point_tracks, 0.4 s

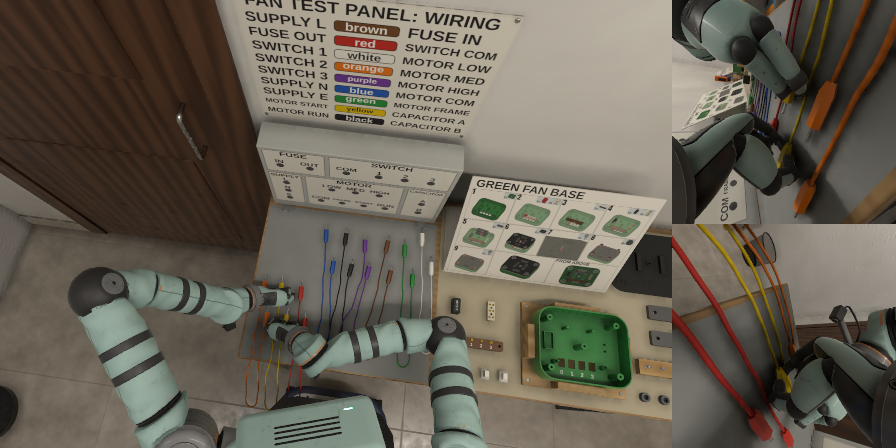R -130 248 1130, 8 -20 98, -99 -13 5, 1, tips 15 29 91, 15 47 92, 6 38 53. L -143 172 1160, 7 -19 98, -99 -13 5, 1, tips 15 -29 90, 16 -48 91, 6 -38 53. Base. Camera 1146, 0 -36 -93
0: (274.2, 341.2, 1.013)
1: (288.4, 320.4, 1.130)
2: (280.1, 319.2, 1.131)
3: (0.015, 0.029, 0.091)
4: (0.015, 0.047, 0.092)
5: (0.006, 0.038, 0.053)
10: (270.9, 305.4, 1.043)
11: (276.8, 287.8, 1.161)
12: (284.7, 288.9, 1.160)
13: (0.015, -0.029, 0.090)
14: (0.016, -0.048, 0.091)
15: (0.006, -0.038, 0.053)
base: (0.000, 0.000, 0.000)

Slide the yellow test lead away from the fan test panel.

0: (273.9, 341.6, 1.013)
1: (287.9, 320.7, 1.130)
2: (280.2, 319.6, 1.131)
3: (0.016, 0.040, 0.085)
4: (0.018, 0.036, 0.086)
10: (270.7, 305.9, 1.043)
11: (276.7, 288.3, 1.161)
12: (284.2, 289.4, 1.160)
13: (0.016, -0.036, 0.086)
14: (0.017, -0.040, 0.088)
15: (0.006, -0.039, 0.052)
